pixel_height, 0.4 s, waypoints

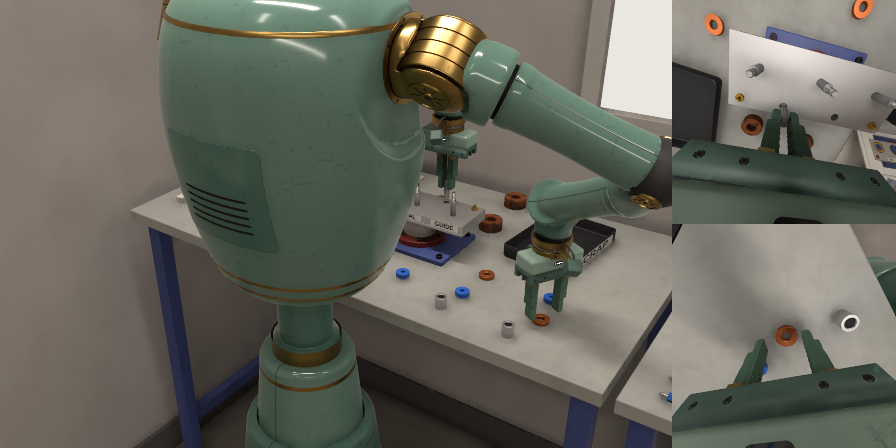R 356 767 1133, 0 100 0, -92 0 -39, 48. L 218 659 1456, 1 100 0, -79 0 61, 11. Base. Camera 798, -1 46 89, 100 3 0

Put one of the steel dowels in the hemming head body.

R543307031 L446184132500500500490 B500500500
